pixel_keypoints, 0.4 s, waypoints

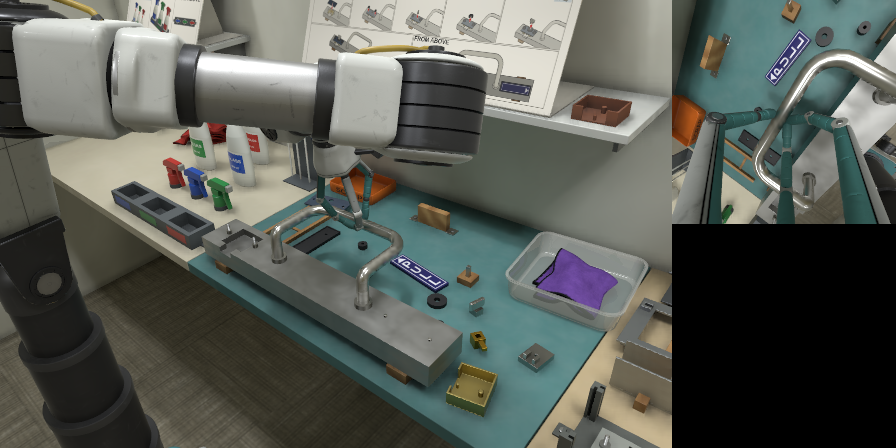R 42 -2 1030, 26 70 66, -64 64 -43, 13, tips 0 -20 198, 4 8 196, -4 8 196. Base. Camera 672, -8 -85 -52

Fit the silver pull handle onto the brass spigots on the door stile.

R505425499526486500514505498t500523492i482484490m519483489 B500500500
